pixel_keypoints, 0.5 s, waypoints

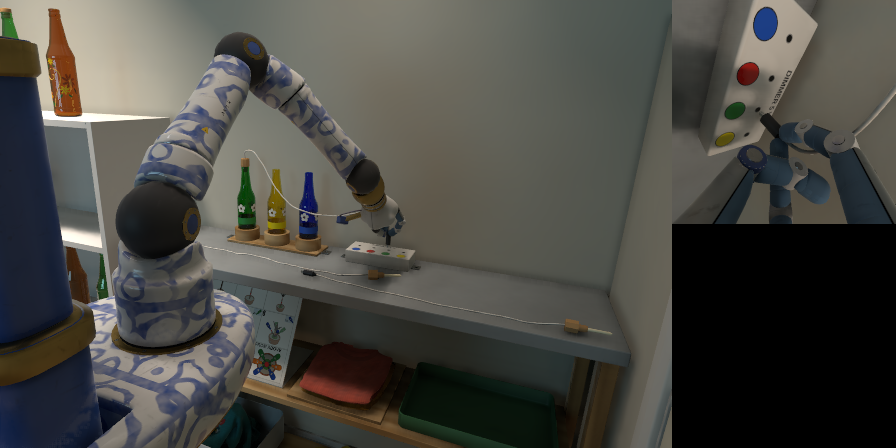R 135 20 1133, 31 48 82, 34 -86 37, 14, tips 0 28 102, 8 -1 143, -8 -1 143. Base. Camera 424, 2 -96 -28

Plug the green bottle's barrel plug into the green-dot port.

R541480504550521505553508502t500500499i486499492m514499492 B500500500
